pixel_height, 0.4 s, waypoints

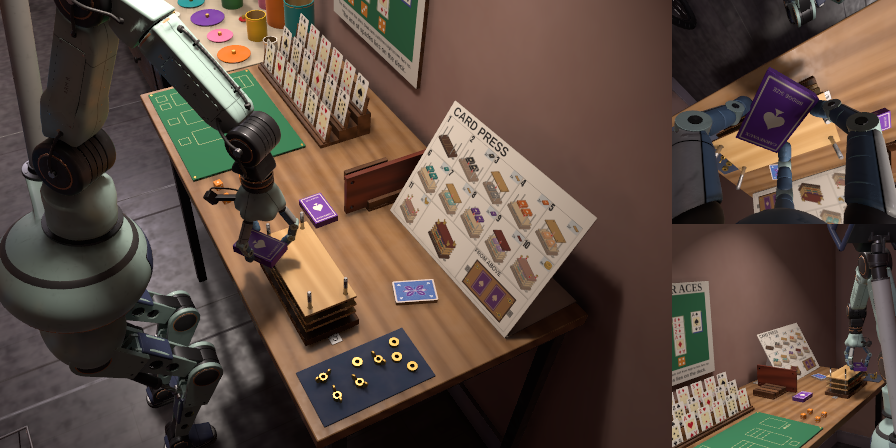R -143 934 891, 0 100 1, 50 0 87, 69, tips 0 -48 146, 34 21 146, -34 21 146. Base. Camera 1079, 0 71 71, 100 0 0

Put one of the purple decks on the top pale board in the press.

R289247150500431500485t500514498i500492499m502491499 B500500500
